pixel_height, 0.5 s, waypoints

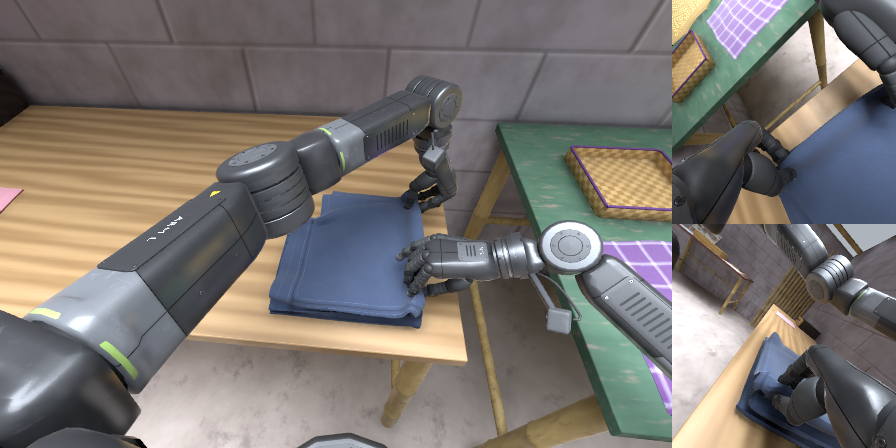R 123 487 273, -44 90 7, -89 -44 15, 2, tips 15 32 123, 21 49 125, 4 49 126, -13 48 122, -28 85 110. L 153 487 466, -43 90 7, -89 -43 14, 3, tips 17 -34 125, 21 -52 126, 6 -52 126, -13 -48 122, -28 -48 109. Base. Head 17 46. Camera 553, -1 76 65, 100 2 0

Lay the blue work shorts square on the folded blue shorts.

R415289065500500500498t505533485i498482490m501492494r499504501l500501500 L415206065500500500497t503464482i497520491m498508495r500496501l498496501 B500500500 E499500
